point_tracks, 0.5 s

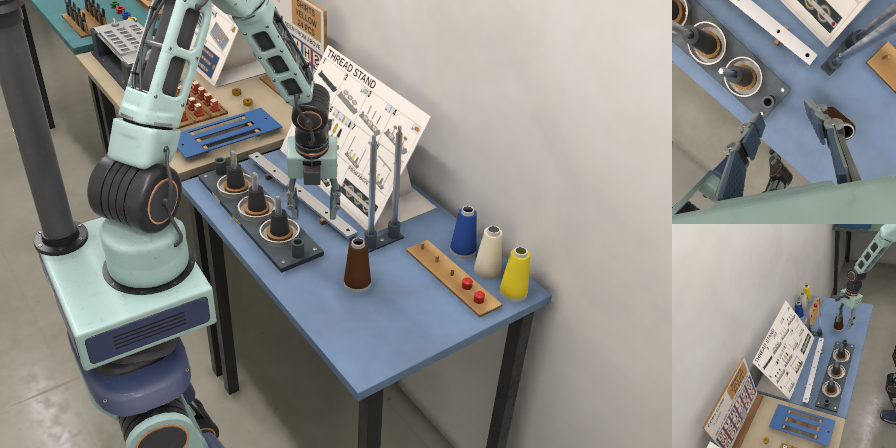R -45 -31 1655, 0 63 78, 100 0 0, 64. Base. Camera 1151, 0 -79 -62
0: (311.8, 168.0, 1.562)
1: (292.5, 207.8, 1.655)
2: (333.5, 207.9, 1.655)
base: (0.000, 0.000, 0.000)

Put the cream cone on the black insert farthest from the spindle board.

0: (375.3, 170.3, 1.556)
1: (353.1, 212.0, 1.647)
2: (394.4, 213.4, 1.643)
